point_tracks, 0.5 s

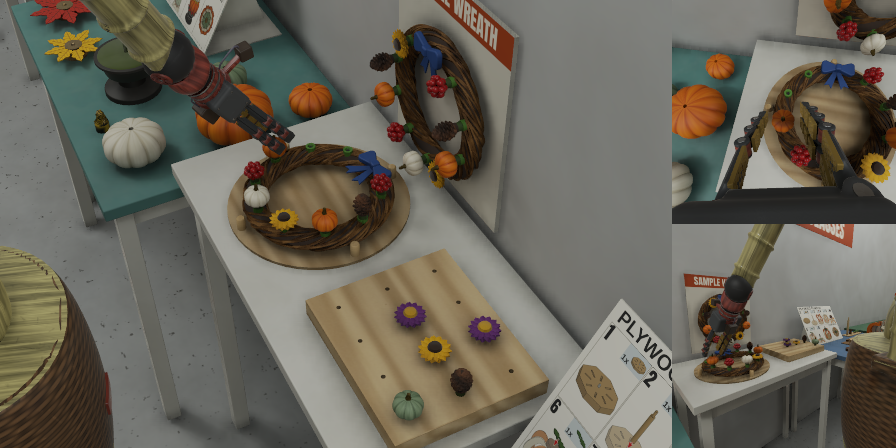R -116 -164 1733, 51 34 79, 59 53 -61, 53. Base. Camera 1151, -3 -72 -69
0: (228.0, 99.9, 1.638)
1: (257.4, 119.9, 1.755)
2: (280.3, 139.7, 1.711)
base: (0.000, 0.000, 0.000)

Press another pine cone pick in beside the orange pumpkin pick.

0: (246.9, 109.5, 1.568)
1: (282.3, 132.7, 1.679)
2: (300.0, 154.4, 1.635)
